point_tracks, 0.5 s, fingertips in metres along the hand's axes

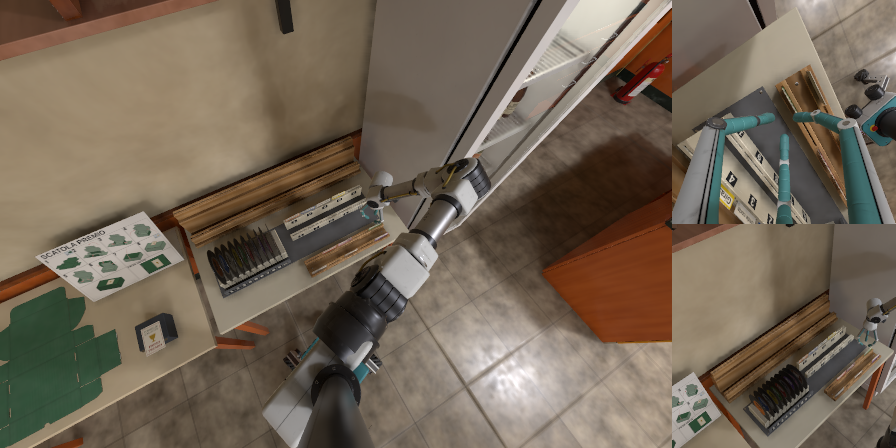R 178 -33 1303, 1 43 90, -52 78 -36, 33, tips 0 -23 200, 20 11 200, -19 12 200. Base. Head -49 64. Camera 1270, 0 -43 -90
0: (374.8, 204.1, 1.195)
1: (374.3, 212.1, 1.313)
2: (369.2, 220.5, 1.294)
3 thumb: (0.000, -0.023, 0.200)
4 index: (0.020, 0.011, 0.200)
5 middle: (-0.019, 0.012, 0.200)
base: (0.000, 0.000, 0.000)
head: (-0.850, 1.121)

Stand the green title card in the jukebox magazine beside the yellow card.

0: (378.5, 210.2, 1.213)
1: (377.5, 217.6, 1.331)
2: (372.5, 225.9, 1.311)
4 index: (0.019, 0.011, 0.200)
5 middle: (-0.020, 0.012, 0.200)
head: (-0.848, 1.121)
